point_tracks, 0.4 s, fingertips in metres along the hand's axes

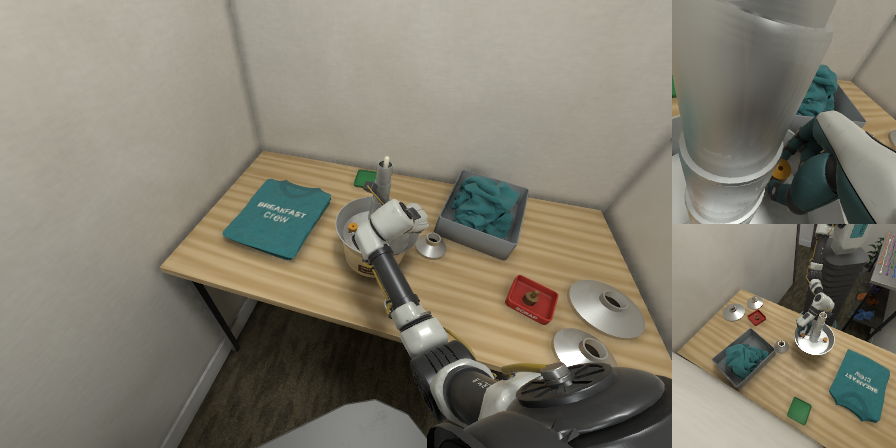R 186 5 835, -7 39 92, 83 -48 28, 13, tips 14 27 124, 15 66 125, 6 44 63, -10 41 57, -22 41 52. Base. Head -23 46. Camera 751, 0 -70 -72
0: (413.2, 206.1, 0.725)
1: (395.3, 227.6, 0.831)
2: (404.2, 222.0, 0.840)
3 thumb: (0.014, 0.027, 0.124)
4 index: (0.015, 0.066, 0.125)
5 middle: (0.006, 0.044, 0.063)
6 ring: (-0.010, 0.041, 0.057)
7 little: (-0.022, 0.041, 0.052)
base: (0.000, 0.000, 0.000)
head: (-0.399, 0.799)

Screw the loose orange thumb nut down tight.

0: (419.0, 199.5, 0.739)
1: (399.8, 229.9, 0.826)
2: (401.1, 219.6, 0.848)
3 thumb: (0.015, 0.024, 0.124)
4 index: (0.015, 0.070, 0.125)
5 middle: (0.006, 0.044, 0.064)
head: (-0.397, 0.799)
